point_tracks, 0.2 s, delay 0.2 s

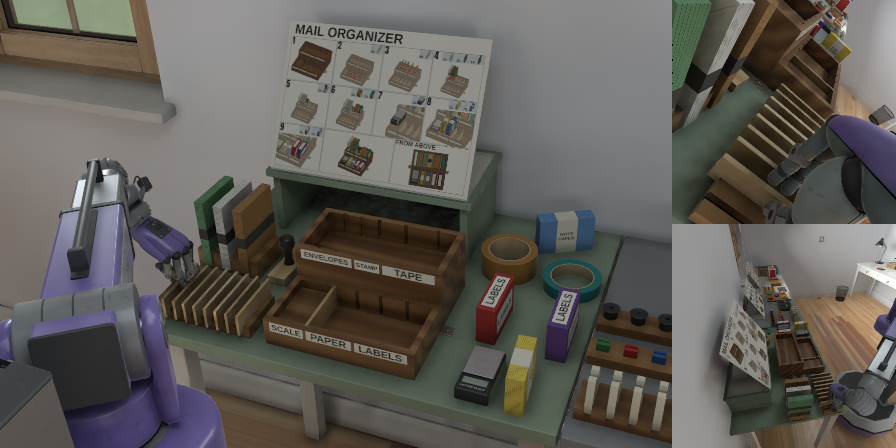R -297 101 1692, 7 84 54, 91 17 -38, 12, tips 15 34 122, 24 61 123, 7 61 122, -9 31 78, -18 32 70. Base. Camera 1822, -7 -84 -54
0: (167.8, 223.3, 1.627)
1: (171.5, 274.7, 1.698)
2: (185.7, 278.0, 1.686)
3: (0.015, 0.034, 0.122)
4: (0.024, 0.061, 0.123)
5: (0.007, 0.061, 0.122)
6: (-0.009, 0.031, 0.078)
7: (-0.018, 0.032, 0.070)
base: (0.000, 0.000, 0.000)

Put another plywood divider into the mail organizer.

0: (168.7, 226.0, 1.630)
1: (174.6, 277.7, 1.699)
2: (184.3, 279.9, 1.691)
3: (0.015, 0.039, 0.122)
4: (0.024, 0.057, 0.122)
5: (0.006, 0.055, 0.122)
7: (-0.018, 0.033, 0.070)
